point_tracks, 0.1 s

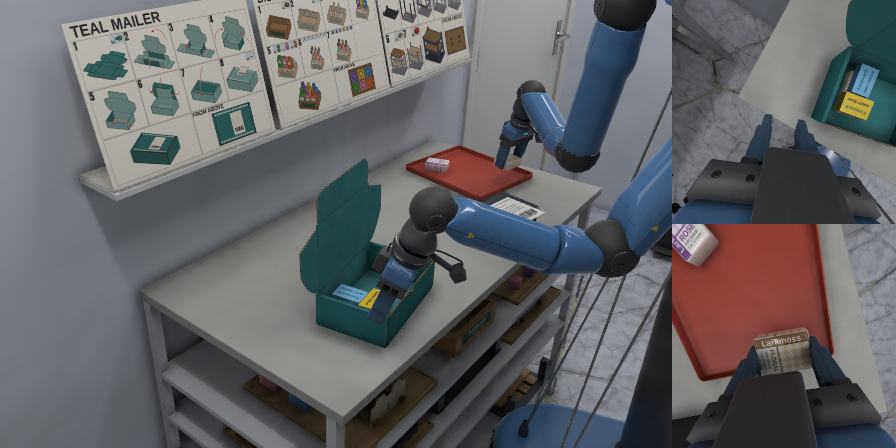R 518 -191 1966, -12 78 62, 79 -30 53, 67. L 79 149 1158, -34 76 55, 34 -44 83, 34. Base. Camera 840, 0 -88 -48
0: (519.5, 124.8, 1.892)
1: (498.0, 163.1, 1.943)
2: (516.9, 156.0, 1.989)
10: (406.3, 257.6, 1.092)
11: (383.7, 299.4, 1.180)
12: (375.0, 316.1, 1.135)
base: (0.000, 0.000, 0.000)

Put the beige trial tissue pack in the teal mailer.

0: (517.6, 113.4, 1.861)
1: (497.1, 152.4, 1.914)
2: (514.0, 146.3, 1.955)
10: (406.3, 257.7, 1.091)
11: (383.7, 299.4, 1.180)
12: (375.0, 316.2, 1.135)
